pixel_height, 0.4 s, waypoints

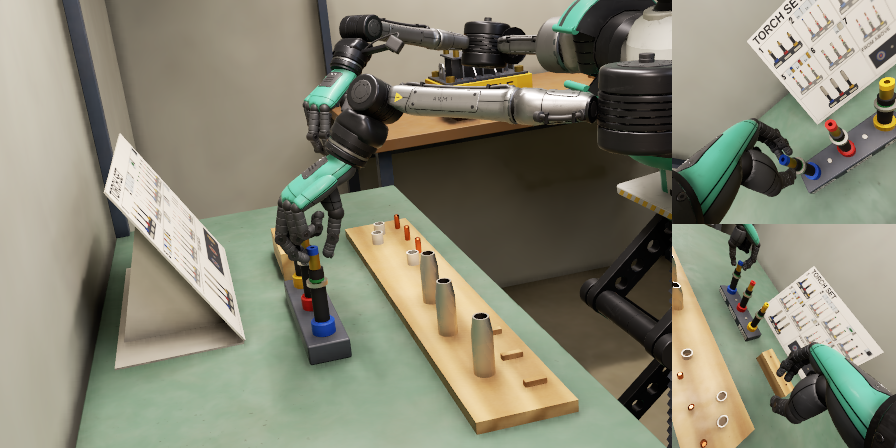R -39 337 1415, 0 100 0, -73 0 -68, 29, tips 15 25 124, 23 69 126, 6 69 125, -10 40 66, -21 39 59. L -76 382 1020, 0 100 0, 99 0 14, 18, tips 15 -30 124, 24 -63 126, 7 -63 125, -10 -41 64, -21 -39 58. Base. Camera 519, -4 32 95, 99 12 0

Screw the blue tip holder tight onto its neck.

R337146182500500500501t500500500i500500500m500500500r500500500l500500500 L312249138499402500498t500498500i500503500m500502500r500501501l500500500 B500500500
